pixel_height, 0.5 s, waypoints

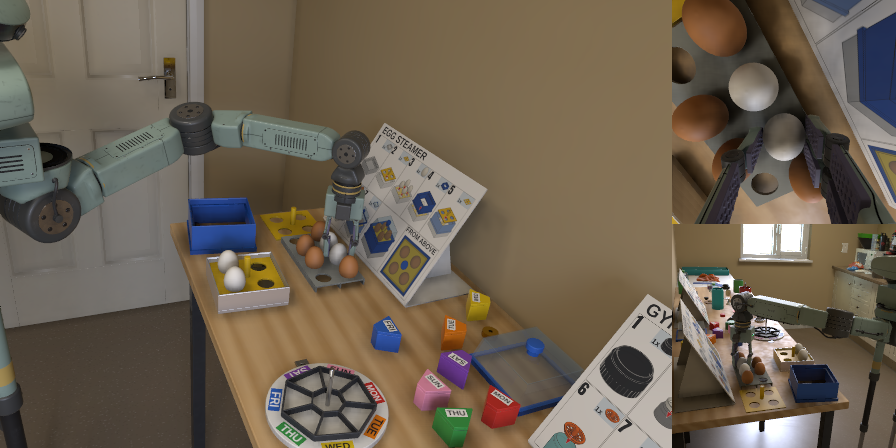R 78 669 1158, 0 100 -1, 100 0 -9, 43. Base. Camera 716, 5 46 89, 99 -11 0

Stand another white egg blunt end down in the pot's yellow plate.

R340234087500500500496 B500500500
